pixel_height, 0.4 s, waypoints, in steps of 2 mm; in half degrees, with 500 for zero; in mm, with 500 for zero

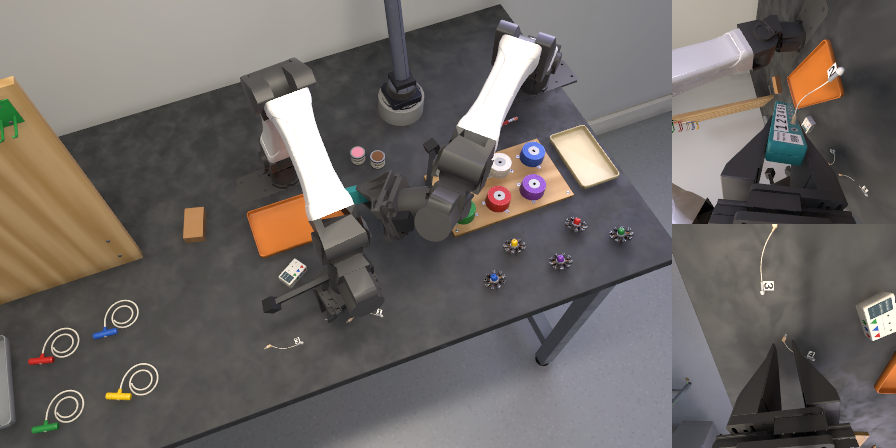R -76 1030 405, 1 100 -1, -52 2 85, 21. L -1 922 590, -88 43 19, 36 87 -33, 29. Camera 1863, -5 87 50, 100 6 0

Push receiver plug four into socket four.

R327313414500499500500 L364193470500500500490
